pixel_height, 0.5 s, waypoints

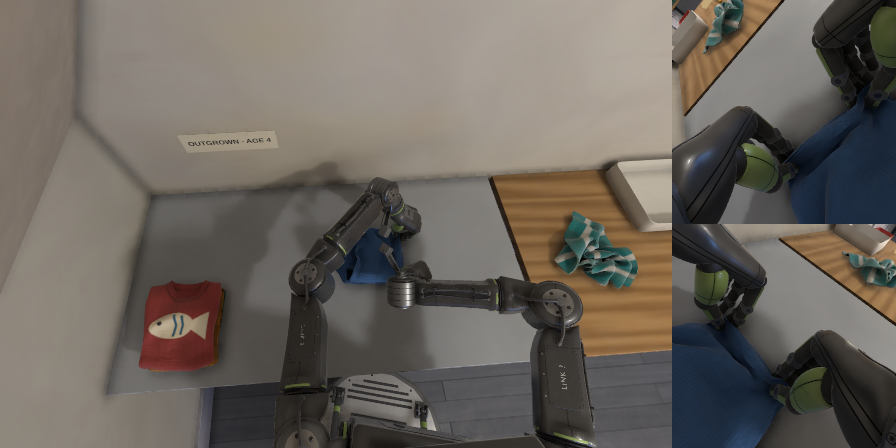R 203 901 308, -18 95 24, 89 6 44, 1, tips 17 36 125, 23 53 127, 1 51 126, -13 47 122, -27 49 109. L 204 901 430, -11 99 0, -98 -11 15, 2, tips 16 -34 125, 22 -52 126, 7 -50 126, -13 -47 122, -27 -49 110. Base. Camera 920, 0 89 46, 100 0 0

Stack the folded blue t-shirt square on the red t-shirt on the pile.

R403272028500500499499t503537482i496478490m503489494r500499500l500500500 L399234027499500498498t503464483i497521491m498512493r500500500l500500500 B500500500
